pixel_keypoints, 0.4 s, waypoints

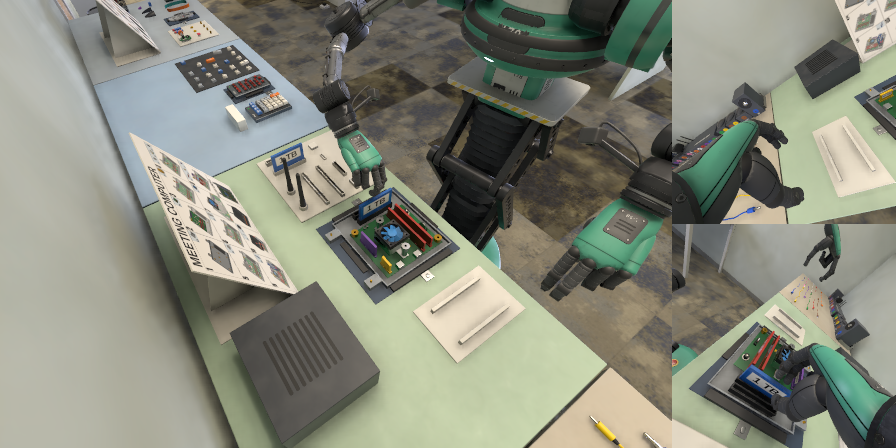R 81 -94 833, 10 68 73, 56 56 -60, 22, tips 15 29 125, 24 66 125, 6 65 125, -10 41 66, -21 39 60. L 362 75 542, 4 61 79, 73 -56 39, 68, tips 15 -5 125, 23 -88 126, 6 -89 126, -10 -40 66, -21 -39 59. Base. Camera 703, -5 -61 -79

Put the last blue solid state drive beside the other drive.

R476332568477389563487401560t500500500i500500500m500500500r500500500l500500500 L771501500739546499713594502t500500500i500500500m500500500r500500500l500500499
